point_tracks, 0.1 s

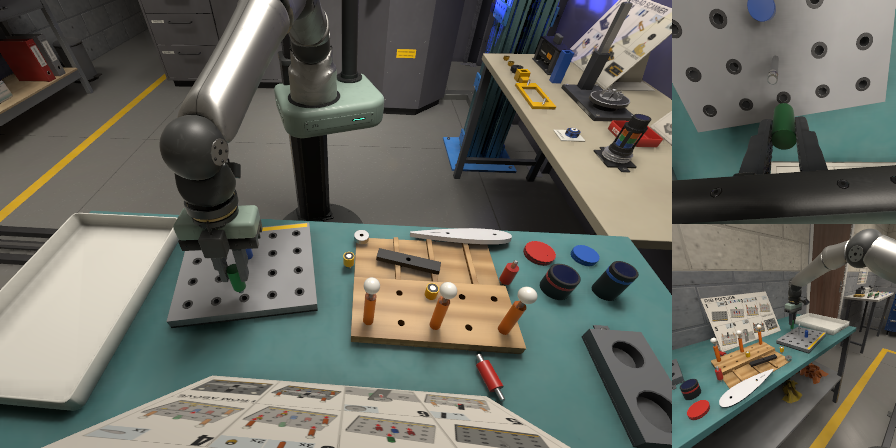R -168 80 546, 2 78 63, 100 -3 1, 21. Base. Camera 538, -1 -71 -70
0: (215.2, 214.0, 0.470)
1: (221.0, 272.2, 0.545)
2: (245.6, 271.3, 0.546)
base: (0.000, 0.000, 0.000)

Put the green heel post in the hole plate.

0: (216.1, 216.6, 0.473)
1: (227.8, 273.7, 0.549)
2: (240.1, 273.3, 0.549)
